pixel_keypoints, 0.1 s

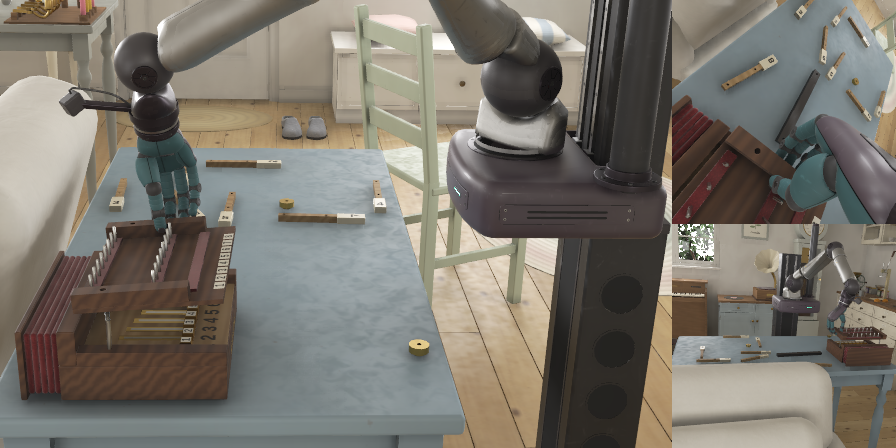R -242 -2 1397, 11 99 5, -7 -4 100, 17, tips 15 31 124, 22 64 125, 5 64 125, -13 62 121, -28 62 109. Base. Camera 1431, 2 -93 -36

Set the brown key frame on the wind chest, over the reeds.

R315368501326496506326496496t502536482i498480492m500489495r500496499l500500500
